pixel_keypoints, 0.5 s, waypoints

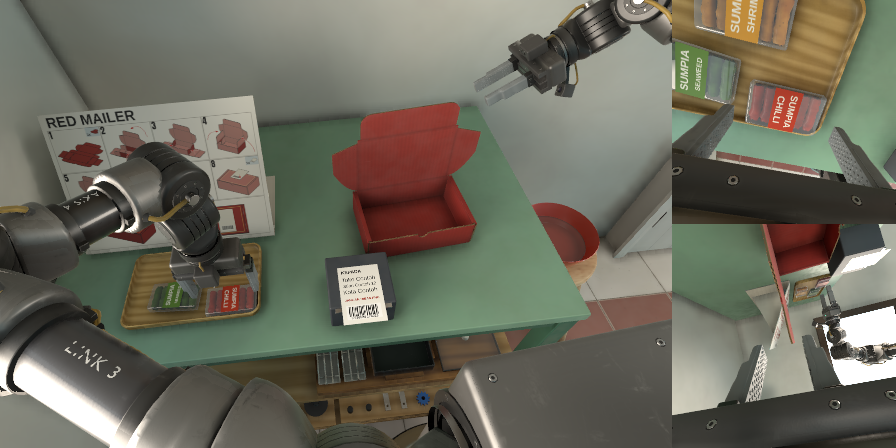R 285 -252 743, -85 45 27, 19 74 -65, 40. L -210 119 733, 4 62 78, 99 -11 3, 104. Base. Camera 706, -4 -62 -78

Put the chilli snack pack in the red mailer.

R711248500 L375557547424602541363613541 B500500500
